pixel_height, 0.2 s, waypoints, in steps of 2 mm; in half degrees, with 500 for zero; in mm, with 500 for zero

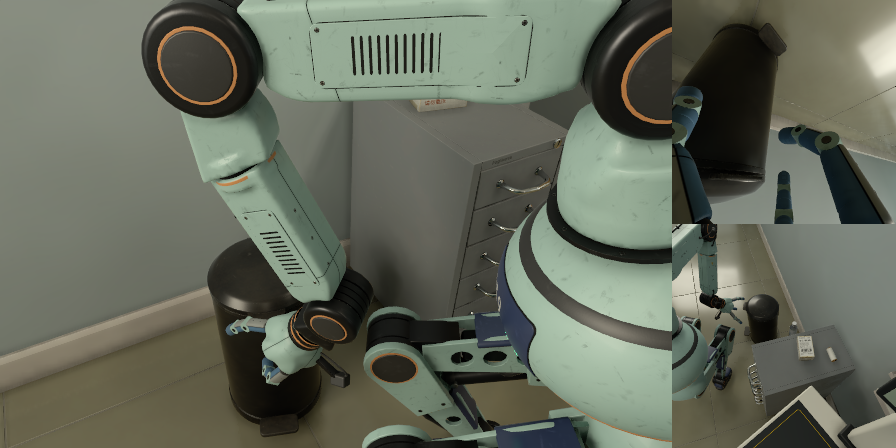R -110 705 549, -46 84 30, -80 -24 -55, 101, tips 0 -97 137, 1 1 141, -67 38 149. Camera 1005, 0 61 79, 100 0 0

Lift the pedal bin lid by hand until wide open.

R267352151504502501517t500491495i500501500m483510491
